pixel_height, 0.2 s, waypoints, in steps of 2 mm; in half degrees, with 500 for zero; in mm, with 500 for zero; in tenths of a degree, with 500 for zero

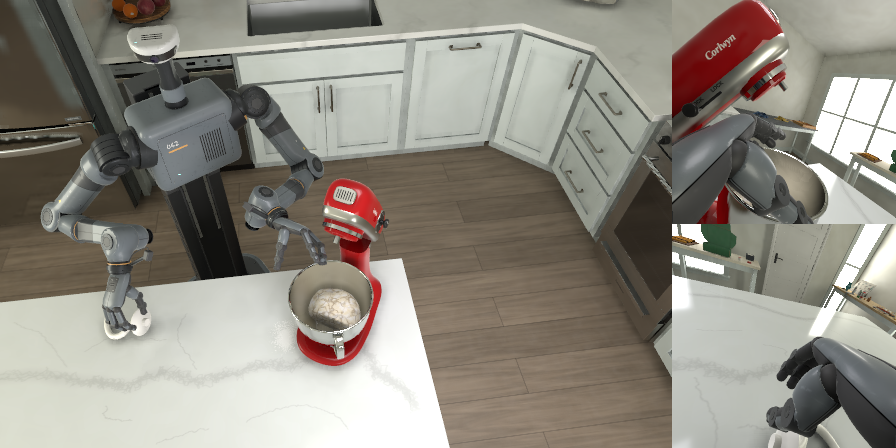R -574 1217 713, 28 95 -17, -40 -5 -91, 36, tips 17 21 124, 26 73 124, 6 73 125, -15 74 121. L -125 1079 792, 7 42 -90, -94 34 8, 96, tips 17 12 122, 29 -106 123, 6 -107 125, -18 -107 121. Base. Camera 2255, -2 76 65, 100 2 0

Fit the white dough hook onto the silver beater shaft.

R124319516513502509501t500499499i500500500m500500500r500500500 L299260587490513494500t500500500i499500500m500500500r500500500 B500500500
